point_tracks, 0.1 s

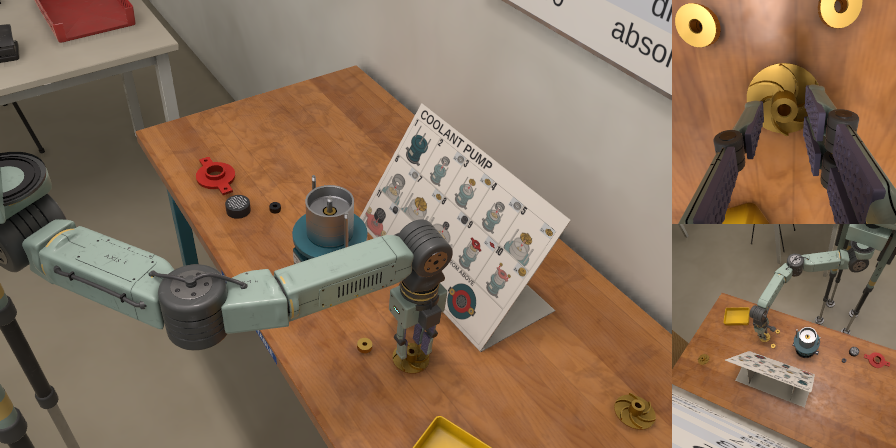R 138 218 1255, 0 73 68, 87 -33 36, 32. Base. Camera 1809, 0 -73 -68
0: (416.7, 299.7, 1.174)
1: (399.3, 349.1, 1.246)
2: (423.4, 337.8, 1.265)
base: (0.000, 0.000, 0.000)

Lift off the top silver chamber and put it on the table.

0: (414.1, 278.2, 1.150)
1: (386.9, 334.2, 1.215)
2: (430.4, 314.2, 1.248)
